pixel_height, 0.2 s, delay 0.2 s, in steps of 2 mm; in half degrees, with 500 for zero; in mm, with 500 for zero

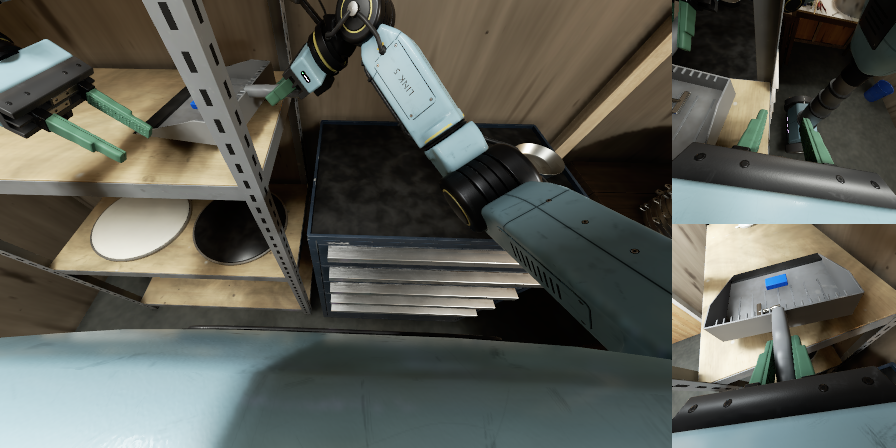R -118 238 466, -78 60 18, 21 -1 98, 22. L -292 205 277, 75 64 -16, -21 0 -98, 46. Camera 1339, 0 83 55, 100 0 0

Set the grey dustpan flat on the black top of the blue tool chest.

R274089554501501503478 L128139567
